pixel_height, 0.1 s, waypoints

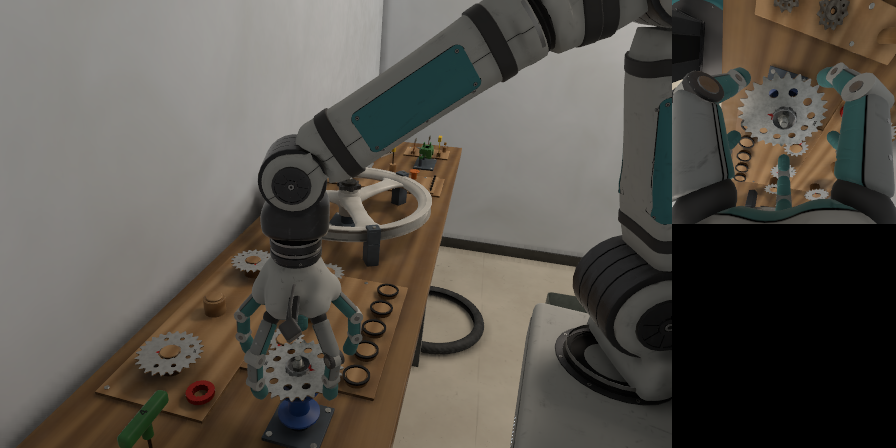R -40 435 499, 0 100 0, -59 0 81, 123, tips 0 -70 146, 66 -22 146, 41 56 146, -41 56 146, -66 -22 146. Camera 553, 1 44 90, 100 -2 0

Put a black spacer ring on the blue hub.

R299350127501500502494t500506500i496501500m498497500r503497500l504502500
